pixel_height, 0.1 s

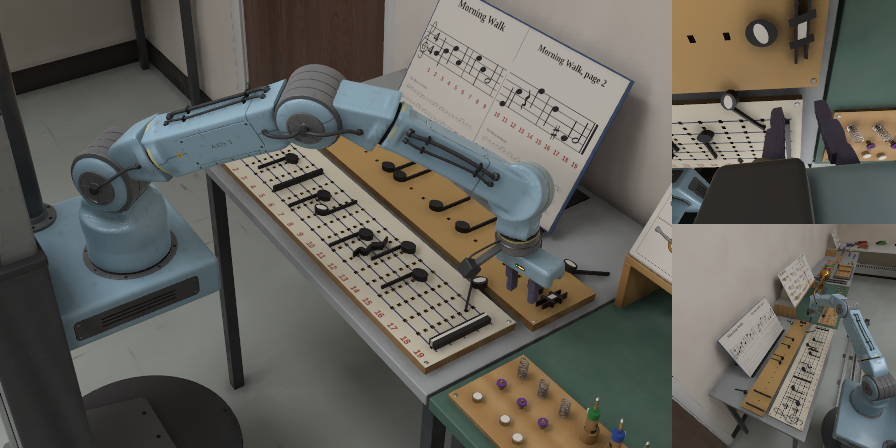R 279 980 1111, 8 100 6, 66 0 -75, 31. Base. Camera 1038, 0 61 79, 100 1 0

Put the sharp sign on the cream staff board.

R534280049503494496500 B500500500
